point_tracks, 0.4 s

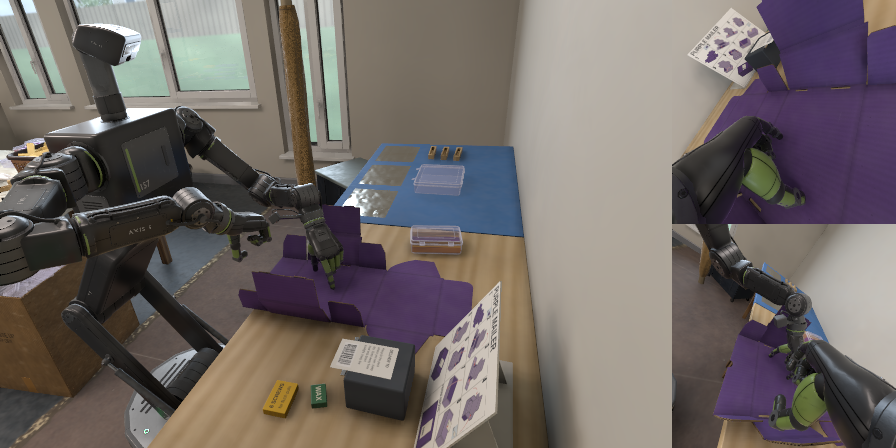R -193 64 977, 17 80 58, 59 -55 59, 24, tips 16 20 106, 16 74 107, 6 44 74, -10 40 66, -21 39 60. L -34 142 1126, 7 88 46, -49 -37 79, 58, tips 15 3 124, 15 -97 125, 6 -44 74, -10 -40 66, -22 -39 60. Base. Camera 658, -8 -88 -46
0: (238.1, 208.4, 0.908)
1: (247.1, 255.5, 0.964)
2: (260.2, 244.5, 0.990)
3: (0.016, 0.020, 0.106)
4: (0.016, 0.074, 0.107)
5: (0.006, 0.044, 0.074)
6: (-0.010, 0.040, 0.066)
7: (-0.021, 0.039, 0.060)
10: (318.8, 236.8, 1.071)
11: (316.1, 268.4, 1.157)
12: (329.4, 281.9, 1.095)
13: (0.015, 0.003, 0.124)
14: (0.015, -0.097, 0.125)
15: (0.006, -0.044, 0.074)
16: (-0.010, -0.040, 0.066)
17: (-0.022, -0.039, 0.060)
base: (0.000, 0.000, 0.000)

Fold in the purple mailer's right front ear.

0: (230.1, 234.9, 0.931)
1: (236.1, 283.5, 0.969)
2: (247.8, 275.1, 0.997)
3: (0.017, 0.024, 0.106)
4: (0.017, 0.070, 0.108)
10: (319.2, 242.8, 1.080)
11: (316.6, 273.6, 1.167)
12: (329.8, 287.4, 1.105)
15: (0.006, -0.044, 0.073)
16: (-0.010, -0.040, 0.065)
